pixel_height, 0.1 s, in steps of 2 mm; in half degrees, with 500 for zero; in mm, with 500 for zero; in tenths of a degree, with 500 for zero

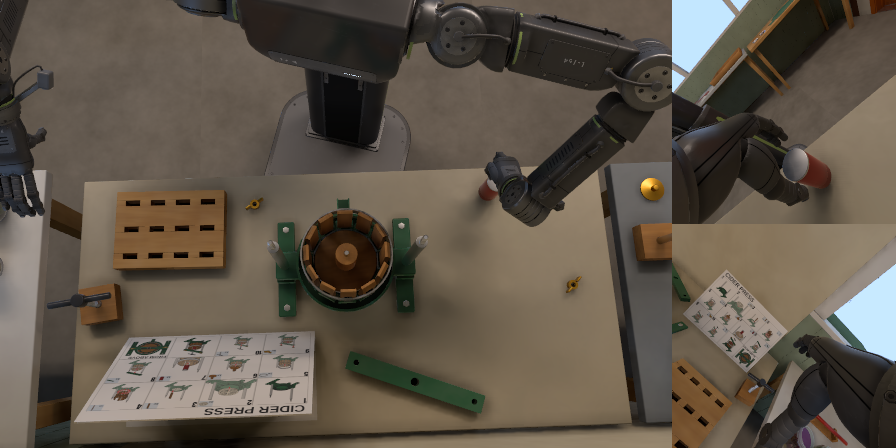R -484 907 279, 1 99 -10, 11 -10 -99, 81, tips 13 -31 89, 18 110 90, 3 111 91, -10 111 88, -26 106 69. L 365 1221 359, 0 100 0, 4 0 -100, 62, tips 12 -2 104, 20 -76 105, 5 -77 105, -9 -34 55, -18 -33 50. Base. Camera 2048, 0 98 21, 100 0 0

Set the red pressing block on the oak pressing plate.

R042173570500500500500t500500500i500500501m500499500r500500500l500500500 L499181408500500500501t500500500i500500500m500500500r500500500l500500500 B500500500
